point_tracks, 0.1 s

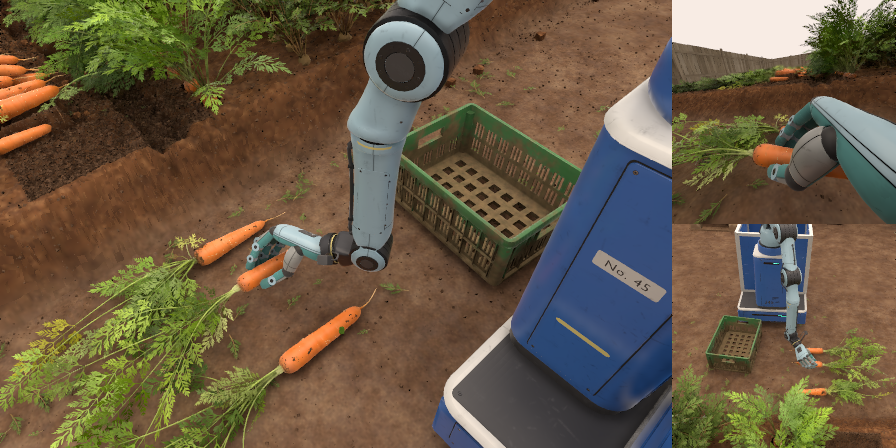R -168 99 1014, -69 64 33, -58 -77 26, 30, tips 18 24 148, 25 71 149, 5 73 149, -15 68 144, -32 69 130. Camera 915, -4 -66 -75
0: (294.3, 233.8, 0.974)
1: (263.9, 277.9, 1.008)
2: (251.4, 259.5, 1.021)
3: (0.018, 0.024, 0.148)
4: (0.025, 0.071, 0.149)
5: (0.005, 0.073, 0.149)
6: (-0.015, 0.068, 0.144)
7: (-0.032, 0.069, 0.130)

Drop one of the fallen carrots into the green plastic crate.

0: (306.3, 207.6, 0.933)
1: (271.7, 250.9, 0.970)
2: (263.1, 237.3, 0.980)
3: (0.020, 0.053, 0.141)
4: (0.024, 0.056, 0.143)
5: (0.005, 0.063, 0.145)
6: (-0.015, 0.065, 0.143)
7: (-0.033, 0.069, 0.130)
